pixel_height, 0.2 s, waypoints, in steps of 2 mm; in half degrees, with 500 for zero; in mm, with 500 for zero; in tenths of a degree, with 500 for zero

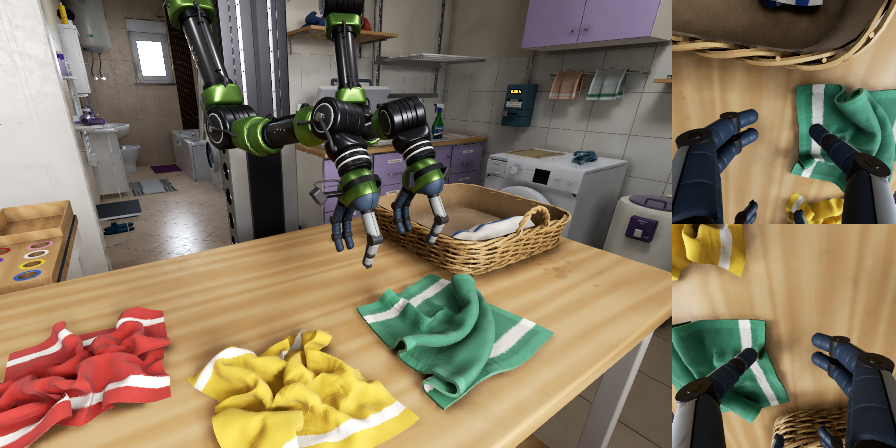R 37 277 579, 0 100 0, -49 -1 87, 60, tips 0 -39 146, 12 38 147, -12 38 147. L 171 277 670, 0 100 0, 55 0 -83, 56, tips 0 37 146, 12 -36 147, -12 -36 147. Base. Camera 1263, 0 36 93, 100 0 0

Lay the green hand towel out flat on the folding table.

R362258488500501500491t500505500i500496499m500496499 L423237488499496500486t500494499i500505500m500505499 B500500500
